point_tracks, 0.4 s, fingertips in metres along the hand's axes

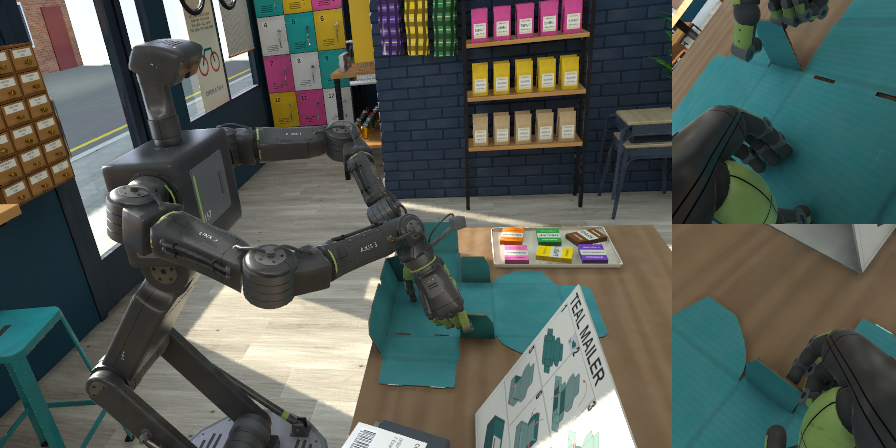R 268 188 1114, 55 54 64, 13 70 -70, 25, tips 16 17 106, 17 71 108, 6 43 73, -10 41 66, -21 39 59. L 207 177 1255, 13 91 40, -75 -17 63, 47, tips 16 -16 124, 22 -78 126, 4 -78 125, -12 -78 122, -28 -80 109. Base. Camera 1523, -12 -91 -40
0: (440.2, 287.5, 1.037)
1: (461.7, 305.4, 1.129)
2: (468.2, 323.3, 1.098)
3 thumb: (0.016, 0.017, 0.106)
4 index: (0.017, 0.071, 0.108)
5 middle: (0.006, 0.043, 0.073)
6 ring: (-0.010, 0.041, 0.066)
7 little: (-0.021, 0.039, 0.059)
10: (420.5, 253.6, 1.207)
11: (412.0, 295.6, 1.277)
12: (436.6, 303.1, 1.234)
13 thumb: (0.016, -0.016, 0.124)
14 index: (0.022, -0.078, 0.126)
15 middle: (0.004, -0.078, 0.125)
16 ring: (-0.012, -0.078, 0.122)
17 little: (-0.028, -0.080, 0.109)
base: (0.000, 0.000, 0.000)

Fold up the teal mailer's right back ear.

0: (438.1, 281.8, 1.066)
1: (466.5, 295.4, 1.153)
2: (473.0, 314.6, 1.119)
4 index: (0.016, 0.077, 0.108)
5 middle: (0.006, 0.044, 0.075)
7 little: (-0.021, 0.039, 0.060)
10: (419.9, 260.1, 1.215)
11: (414.3, 302.3, 1.280)
12: (433.4, 308.1, 1.247)
13 thumb: (0.021, -0.025, 0.123)
14 index: (0.022, -0.079, 0.126)
15 middle: (0.004, -0.077, 0.125)
16 ring: (-0.012, -0.077, 0.122)
